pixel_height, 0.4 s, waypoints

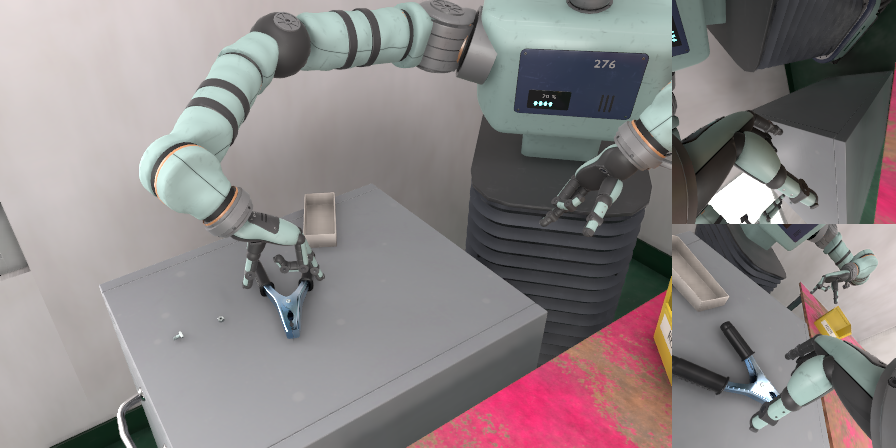R -95 506 613, 3 100 -3, 100 -2 8, 59, tips 13 -10 103, 13 86 105, 5 37 63. L 277 461 645, -61 63 -48, 25 -43 -87, 59, tips 12 10 103, 13 -87 105, 5 -37 63. Camera 570, -3 57 82, 100 5 0

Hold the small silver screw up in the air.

R278278063499506501492t500507501i500492496m500500500 L565223108500500500488t501490499i499508498m500499500
